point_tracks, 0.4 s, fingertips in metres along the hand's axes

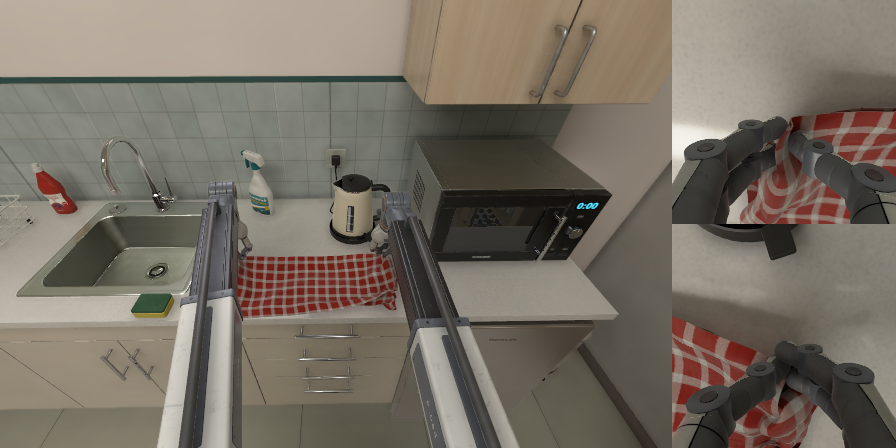R 149 89 972, -3 58 82, 96 -20 18, 0, tips 0 -4 146, 12 1 147, -12 8 147. L -318 103 955, -6 76 64, 100 -1 10, 0, tips 0 11 146, 12 -5 147, -12 -7 147. Camera 763, 0 -77 -63
0: (386.6, 229.8, 0.874)
1: (377.5, 250.9, 0.970)
2: (383.2, 249.5, 0.974)
3 thumb: (0.000, -0.004, 0.146)
4 index: (0.012, 0.001, 0.147)
5 middle: (-0.012, 0.008, 0.147)
10: (229.9, 227.0, 0.878)
11: (239.5, 255.0, 0.956)
12: (233.1, 255.1, 0.954)
13 thumb: (0.000, 0.011, 0.146)
14 index: (0.012, -0.005, 0.147)
15 middle: (-0.012, -0.007, 0.147)

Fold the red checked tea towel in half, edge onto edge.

0: (387.7, 228.7, 0.854)
1: (378.3, 250.4, 0.950)
2: (384.1, 249.0, 0.953)
3 thumb: (0.000, 0.008, 0.140)
4 index: (0.012, -0.008, 0.143)
5 middle: (-0.012, 0.000, 0.143)
10: (227.8, 225.7, 0.858)
11: (237.8, 254.4, 0.936)
12: (231.3, 254.6, 0.934)
13 thumb: (0.000, -0.001, 0.141)
14 index: (0.012, 0.004, 0.143)
15 middle: (-0.012, 0.003, 0.143)
